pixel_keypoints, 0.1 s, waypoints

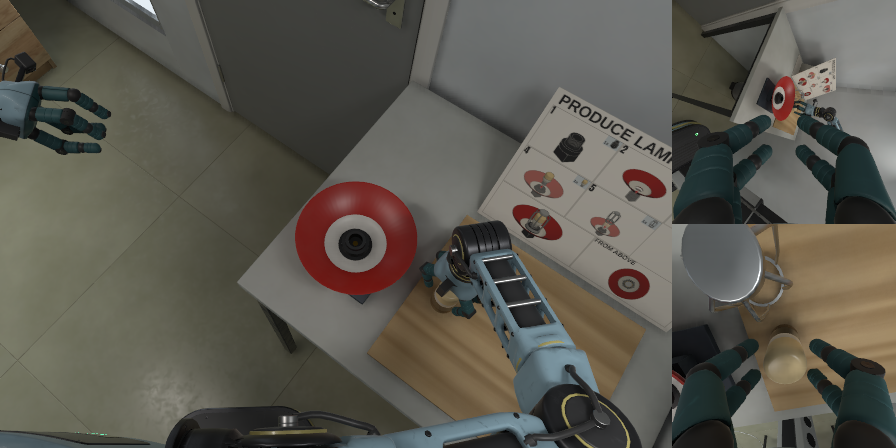R 208 120 922, 1 40 92, 65 69 -31, 52, tips 19 -34 131, 19 34 131, -19 34 131, -19 -34 131. L -364 -142 768, 86 22 45, 51 -34 -79, 26, tips 18 21 131, 19 -21 131, -19 -21 131, -19 21 131. Base. Camera 981, -1 -40 -92

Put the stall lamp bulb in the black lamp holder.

R627568507596575507627622506i500501500m500501500r500499500 L169321499262349502259369497t500500500i500501499m500500499r500500500 B500500500
